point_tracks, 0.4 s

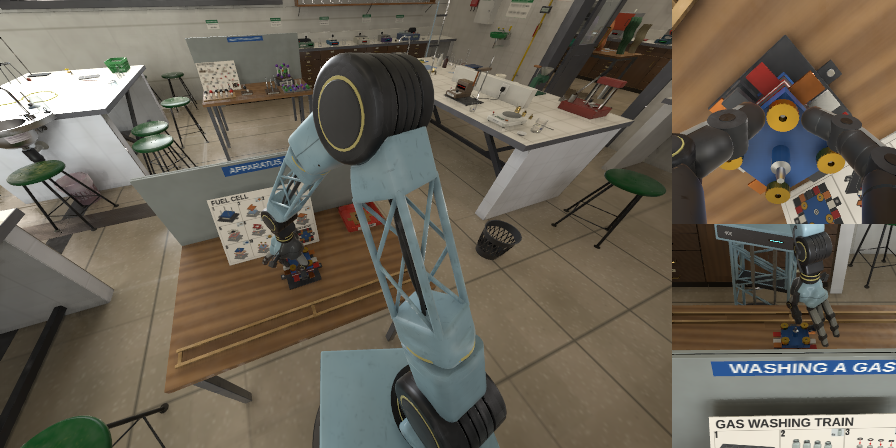R -171 163 878, 0 68 73, -91 -30 28, 28, tips 0 -27 175, 30 107 170, 0 24 177, -30 107 171. Camera 1643, 0 -69 -73
0: (286.6, 245.9, 0.790)
1: (296.7, 266.8, 0.871)
2: (286.1, 262.4, 0.884)
3: (0.000, -0.027, 0.175)
4: (0.030, 0.107, 0.170)
5: (0.000, 0.024, 0.177)
6: (-0.030, 0.107, 0.171)

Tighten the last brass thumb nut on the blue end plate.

0: (286.4, 246.0, 0.790)
1: (296.8, 262.9, 0.883)
2: (285.8, 266.7, 0.871)
3: (0.000, -0.024, 0.176)
4: (0.030, 0.125, 0.157)
5: (0.000, 0.023, 0.178)
6: (-0.030, 0.125, 0.157)
